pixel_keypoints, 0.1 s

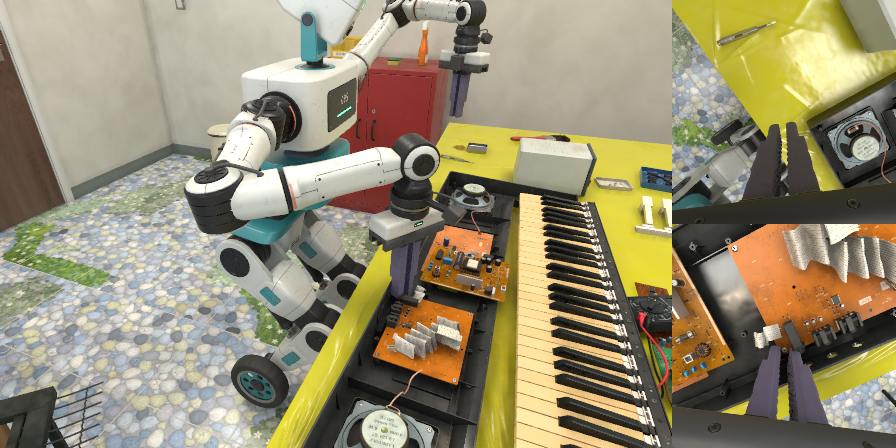R 122 121 753, 0 86 50, -85 27 -46, 10. L 353 -329 1192, 0 87 50, 69 36 -63, 8. Base. Camera 516, 0 -87 -50

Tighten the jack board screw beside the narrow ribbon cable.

R570513500569592498559598502 L625268500623334498613331502 B500500500
